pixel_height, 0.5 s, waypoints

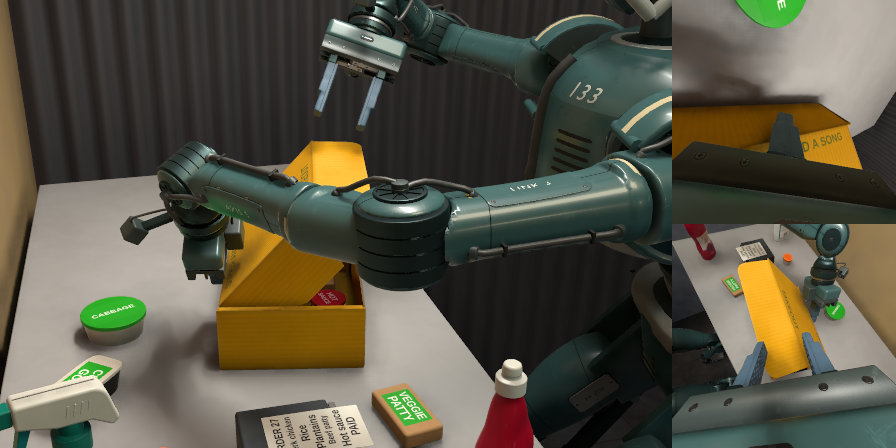R 8 310 1075, -30 74 -60, -95 -30 10, 50. L -157 505 978, 3 87 50, -3 -50 87, 0. Base. Camera 577, 0 40 92, 100 0 0

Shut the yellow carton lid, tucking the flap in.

R335125268536503522500 L217273072500500500501 B500500499
